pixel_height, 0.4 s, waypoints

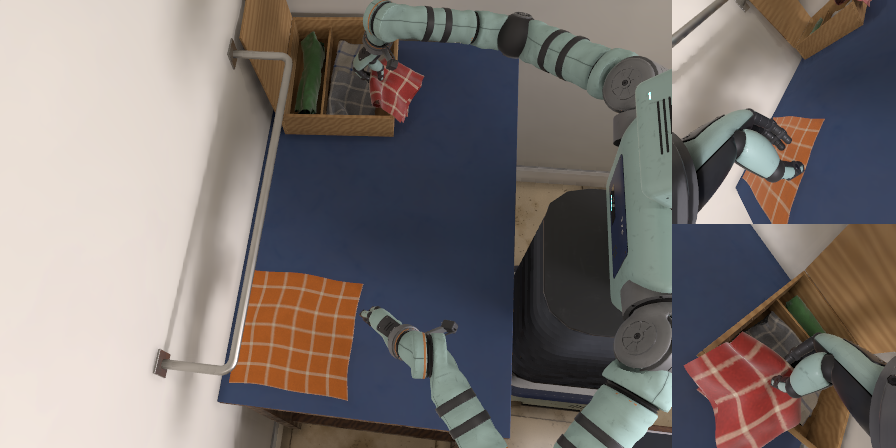R -14 1242 887, 39 92 1, -92 38 11, 0, tips 12 33 104, 17 47 105, 4 47 105. L -21 1242 289, -10 99 9, 74 14 -66, 28, tips 13 -19 105, 18 -59 105, 3 -60 105. Base. Camera 1364, -8 92 38, 100 9 0

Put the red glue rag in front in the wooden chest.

R352082098499501507499t502511496i500493497m500495498 L381325122500500500499t500500500i500499500m500500500 B500500500
